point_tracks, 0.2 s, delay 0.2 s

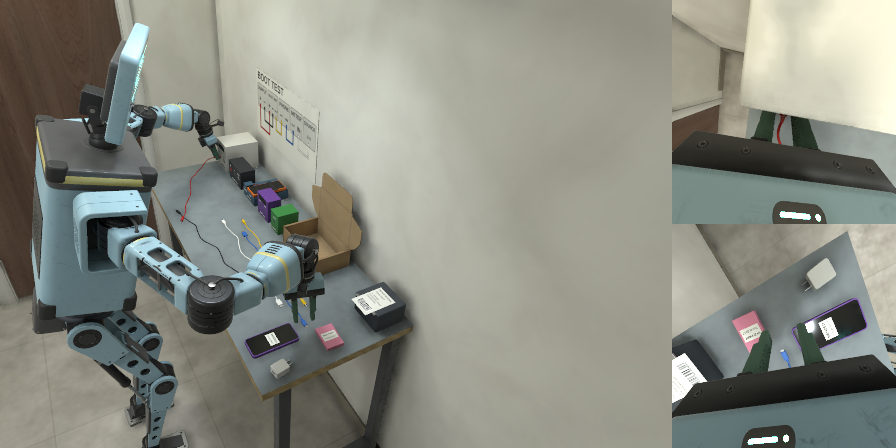R -90 260 1261, 0 94 35, -96 10 -27, 36. L -570 -325 2137, 18 71 68, 51 52 -68, 22. Base. Camera 1907, 7 -82 -57
0: (301.8, 277.3, 1.219)
1: (312.8, 314.0, 1.268)
2: (293.2, 317.2, 1.253)
10: (205.9, 133.3, 2.055)
11: (216.8, 156.6, 2.123)
12: (213.8, 152.8, 2.151)
base: (0.000, 0.000, 0.000)

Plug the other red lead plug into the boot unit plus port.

0: (301.7, 277.3, 1.219)
1: (312.8, 314.1, 1.269)
2: (293.2, 317.3, 1.253)
10: (204.2, 130.7, 2.040)
11: (215.3, 154.3, 2.105)
12: (212.8, 150.6, 2.135)
